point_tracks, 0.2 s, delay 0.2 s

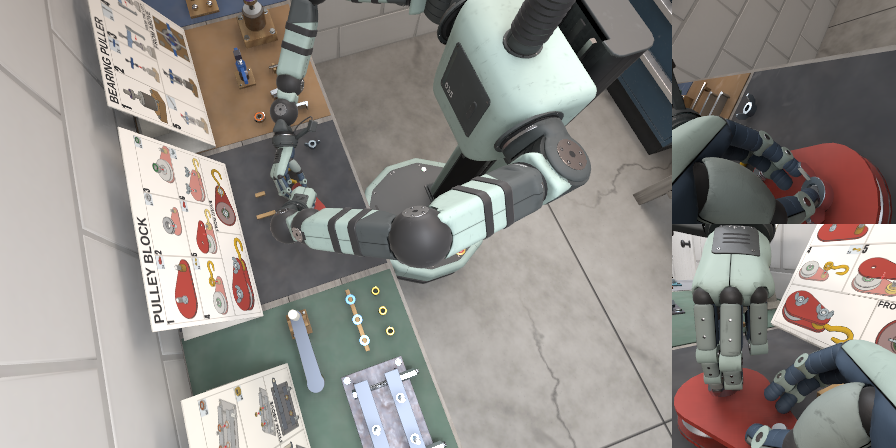R -94 -84 991, 51 75 42, -63 66 -42, 20, tips 15 23 104, 20 56 105, 5 56 105, -8 34 55. L -68 -35 963, 0 29 96, -16 95 -28, 14, tips 18 -30 103, 19 -57 106, 5 -56 105, -8 -34 55. Base. Camera 957, 1 -30 -95
0: (271.2, 151.5, 0.941)
1: (303.4, 185.5, 0.999)
2: (293.1, 195.1, 0.983)
3: (0.015, 0.023, 0.104)
4: (0.020, 0.056, 0.105)
5: (0.005, 0.056, 0.105)
6: (-0.008, 0.034, 0.055)
10: (304.2, 191.4, 0.848)
11: (306.4, 215.4, 0.959)
12: (308.9, 202.7, 0.968)
13: (0.018, -0.030, 0.103)
14: (0.019, -0.057, 0.106)
15: (0.005, -0.056, 0.105)
16: (-0.008, -0.034, 0.055)
base: (0.000, 0.000, 0.000)

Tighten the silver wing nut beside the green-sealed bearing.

0: (272.3, 153.1, 0.952)
1: (305.6, 184.9, 1.014)
2: (292.6, 197.3, 0.994)
3: (0.002, 0.013, 0.104)
5: (0.005, 0.059, 0.106)
10: (303.6, 192.3, 0.851)
11: (301.1, 218.1, 0.960)
12: (313.5, 201.6, 0.973)
13: (0.006, -0.011, 0.105)
14: (0.020, -0.057, 0.105)
16: (-0.008, -0.034, 0.056)
